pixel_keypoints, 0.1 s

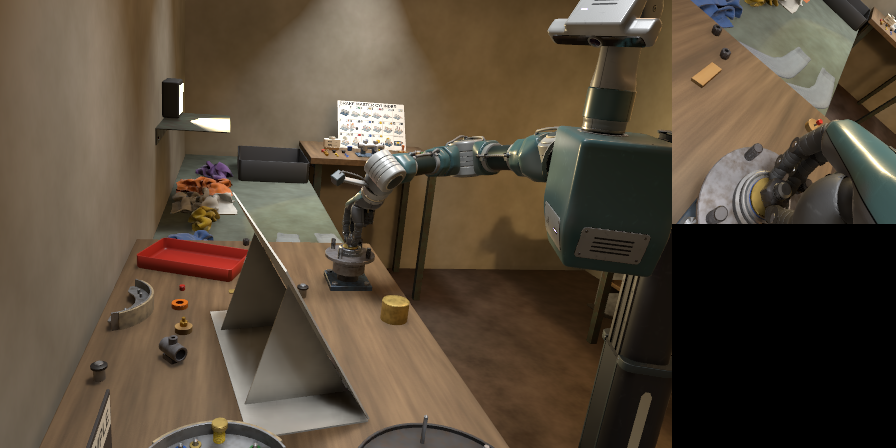R 41 36 1385, -12 95 28, -28 -30 91, 15, tips 14 32 124, 24 63 125, 5 60 125, -11 43 56, -22 42 51. Base. Camera 555, 8 -95 -29

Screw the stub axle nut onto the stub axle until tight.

R521451497515524503515520494t506520493i498486495m500492497r500500500l500500500 B500500500
